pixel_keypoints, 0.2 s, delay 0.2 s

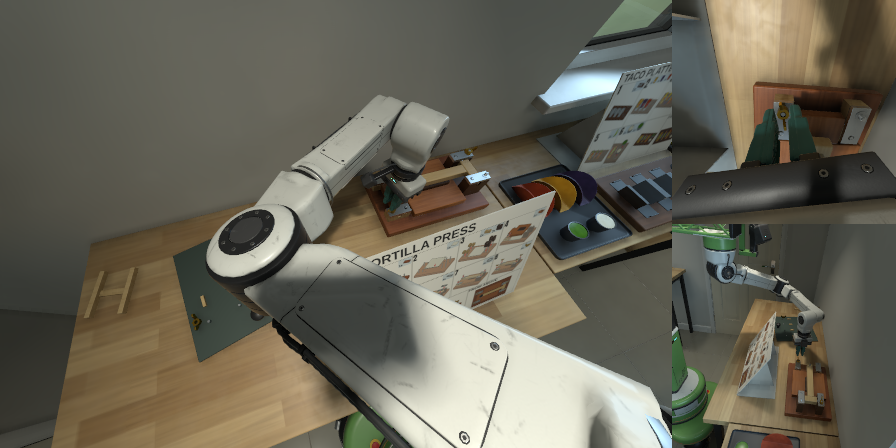R 148 -58 590, 0 46 89, -54 -75 39, 16. Base. Head -17 63. Camera 620, 0 -45 -89

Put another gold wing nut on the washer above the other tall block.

R528434474527486478518471479 B500500500 E501500
